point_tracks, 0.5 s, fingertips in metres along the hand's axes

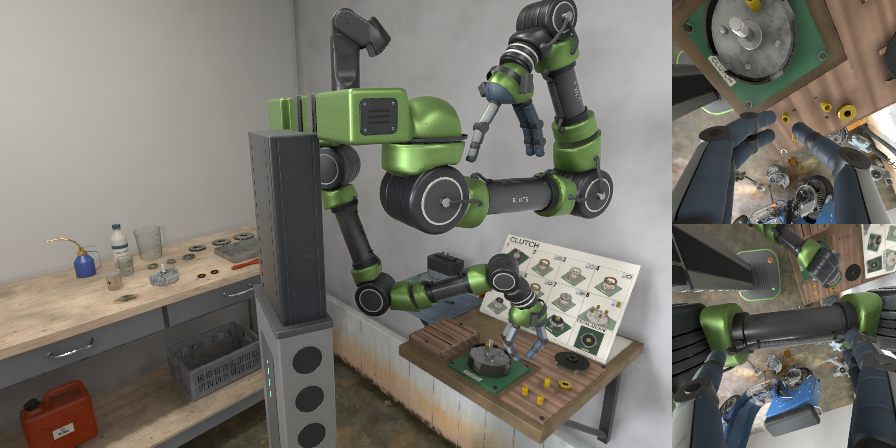R 315 -136 775, 3 96 27, 93 -13 34, 126, tips 0 -75 146, 12 74 147, -12 74 147. L 482 334 1071, 1 96 27, 100 0 -4, 17, tips 0 18 145, 12 -17 146, -12 -17 146. Base. Camera 1576, -4 -96 -27
0: (509.0, 82.4, 0.742)
1: (471.8, 152.9, 0.750)
2: (534.2, 147.6, 0.799)
3 thumb: (0.000, -0.075, 0.146)
4 index: (0.012, 0.074, 0.147)
5 middle: (-0.012, 0.074, 0.147)
10: (527.1, 310.4, 1.039)
11: (529.2, 352.6, 1.071)
12: (514.5, 352.4, 1.072)
13 thumb: (0.000, 0.018, 0.145)
14 index: (0.012, -0.017, 0.146)
15 middle: (-0.012, -0.017, 0.146)
base: (0.000, 0.000, 0.000)

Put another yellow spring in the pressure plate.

0: (508.8, 82.4, 0.743)
1: (471.7, 152.9, 0.750)
2: (534.0, 147.6, 0.799)
10: (533.1, 334.0, 1.027)
11: (534.5, 375.9, 1.059)
12: (520.8, 375.6, 1.061)
13 thumb: (0.000, 0.017, 0.145)
14 index: (0.012, -0.015, 0.146)
15 middle: (-0.012, -0.016, 0.146)
